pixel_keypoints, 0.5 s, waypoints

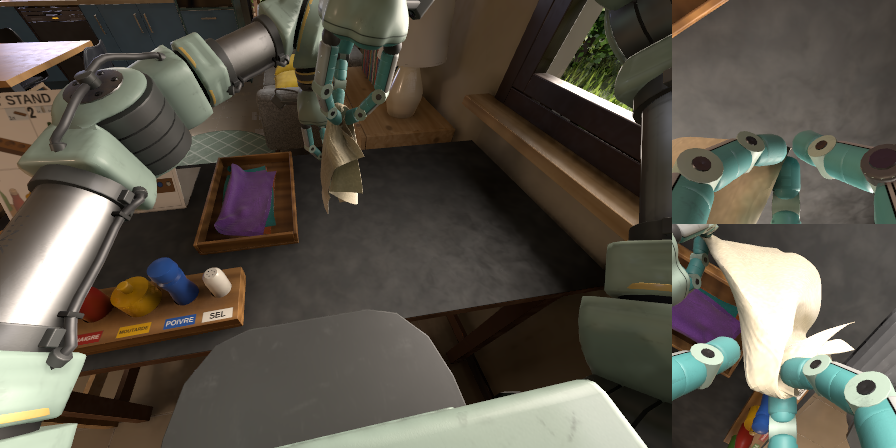R 9 -151 332, -17 58 80, 15 82 -56, 21, tips 0 -39 147, 8 2 145, -8 3 146. L -17 -159 552, 14 61 78, -17 -76 62, 5, tips 0 15 147, 8 -3 146, -8 -3 146. Base. Head -10 48. Camera 478, 0 -66 -75

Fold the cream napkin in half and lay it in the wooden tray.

R530160500504325488507341513t500500500i497500499m504499498 L481314500491390496492398504t500499500i496500498m503500499 B500500500 E500500
